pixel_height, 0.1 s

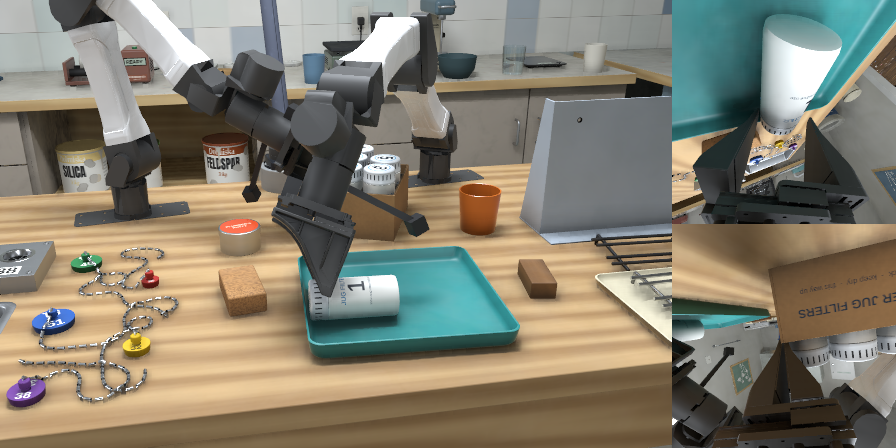R -16 342 996, 87 45 -22, 24 1 97, 2. L -16 379 728, -35 83 -44, 9 -43 -90, 62. Camera 426, 0 38 93, 100 1 0

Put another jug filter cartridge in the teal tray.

R328187084500500500498 L327258079500498503499
